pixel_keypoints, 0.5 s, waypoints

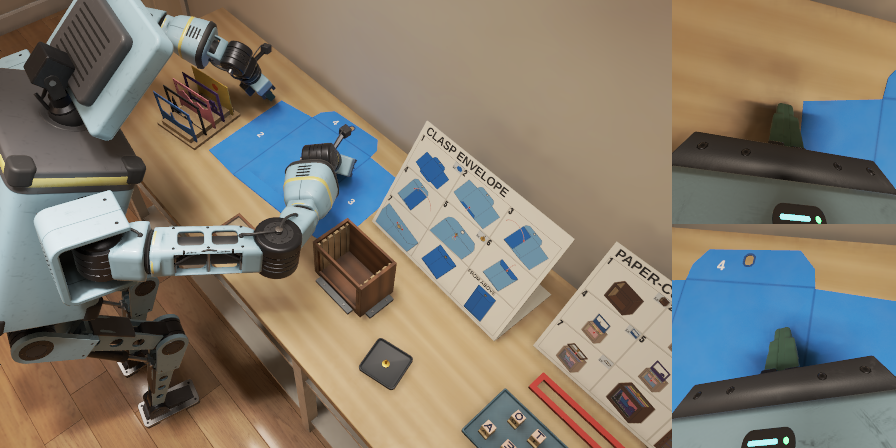R 17 -162 1629, 27 -3 96, 91 32 -25, 0. L -196 -382 1793, 33 29 90, 63 64 -44, 0. Base. Camera 1234, -1 -59 -81

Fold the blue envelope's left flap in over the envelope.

R493408506500412506510416505 L418280498439314498435308498 B500500500
